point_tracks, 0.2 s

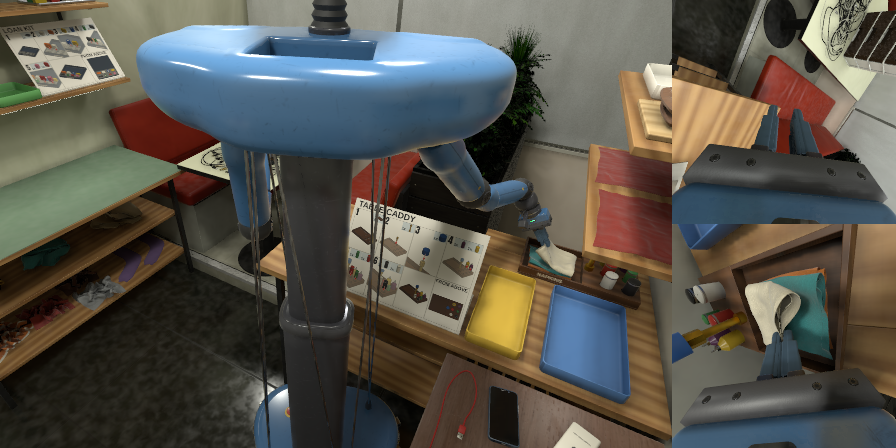R 744 67 1413, 50 84 23, -72 25 64, 3. L -224 -241 1442, 6 31 95, 12 -95 30, 20. Base. Camera 915, 2 -83 -56
0: (531.6, 213.4, 1.386)
1: (548.0, 241.2, 1.405)
2: (541.1, 242.7, 1.420)
10: (265.5, 139.8, 1.329)
11: (274.1, 151.7, 1.448)
12: (272.3, 161.6, 1.436)
base: (0.000, 0.000, 0.000)

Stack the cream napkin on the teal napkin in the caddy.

0: (528.0, 215.0, 1.394)
1: (544.4, 242.6, 1.413)
2: (538.5, 243.9, 1.426)
